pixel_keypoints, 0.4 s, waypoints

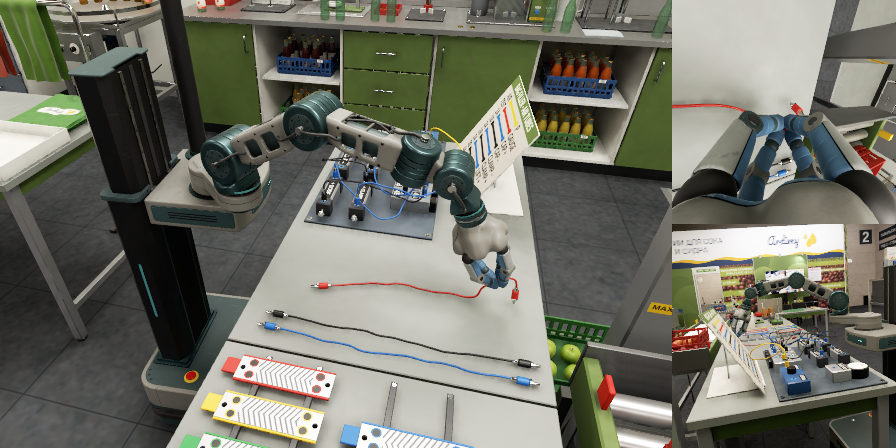R 327 109 961, 45 75 48, 55 19 -81, 2, tips 0 -10 158, 10 0 159, 0 11 161, -10 0 160. Base. Camera 1584, -1 -81 -59

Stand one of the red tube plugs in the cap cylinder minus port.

R624532529637593527643596532t500512493i481500489m500477486r521500488 B500500500
